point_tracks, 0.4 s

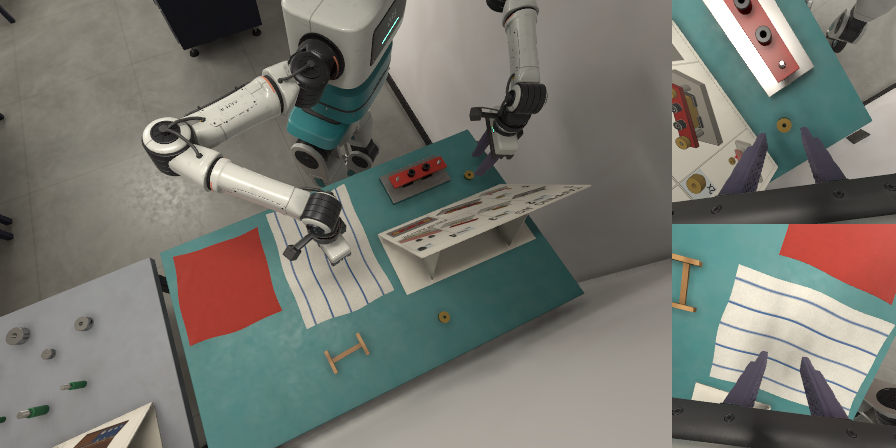R -19 71 819, 3 35 94, -56 -77 31, 51. L 417 -180 934, 2 35 94, 3 -94 35, 52. Base. Camera 1758, -2 -35 -94
0: (325.0, 236.0, 0.707)
1: (335.3, 261.9, 0.808)
2: (320.0, 239.9, 0.830)
10: (496.5, 136.5, 0.821)
11: (476.3, 150.8, 0.946)
12: (479.5, 172.3, 0.921)
base: (0.000, 0.000, 0.000)

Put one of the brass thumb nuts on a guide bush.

0: (325.1, 236.1, 0.707)
1: (335.4, 262.0, 0.808)
2: (320.1, 240.0, 0.830)
10: (487.3, 148.5, 0.872)
11: (469.3, 160.7, 0.997)
12: (472.1, 181.2, 0.972)
